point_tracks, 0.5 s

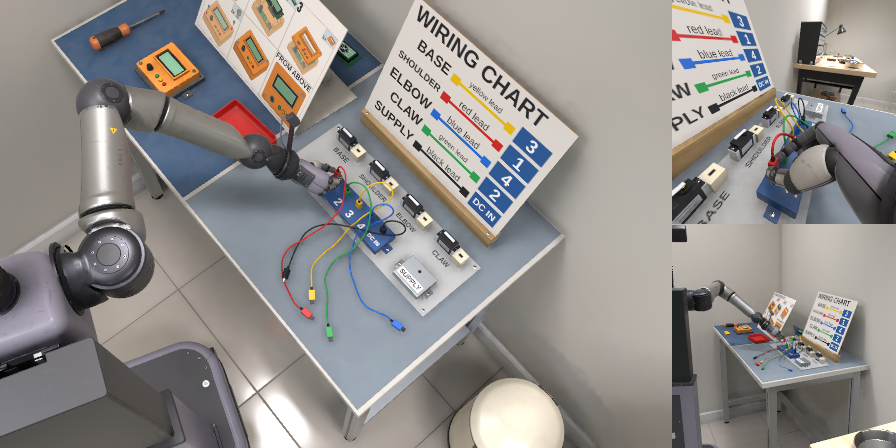R -1 -107 1387, 49 -14 86, 66 70 -27, 3, tips 13 28 104, 13 50 105, 5 37 56, -8 35 49. Base. Camera 1286, 2 -42 -91
0: (304.6, 177.1, 1.284)
1: (330.9, 169.3, 1.390)
2: (338.1, 176.6, 1.384)
3: (0.013, 0.028, 0.104)
4: (0.013, 0.050, 0.105)
5: (0.005, 0.037, 0.056)
6: (-0.008, 0.035, 0.049)
base: (0.000, 0.000, 0.000)

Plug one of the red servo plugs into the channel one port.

0: (299.9, 184.1, 1.304)
1: (330.8, 174.2, 1.404)
2: (336.8, 180.5, 1.398)
3: (0.013, 0.031, 0.103)
4: (0.013, 0.046, 0.104)
5: (0.005, 0.037, 0.055)
6: (-0.008, 0.036, 0.049)
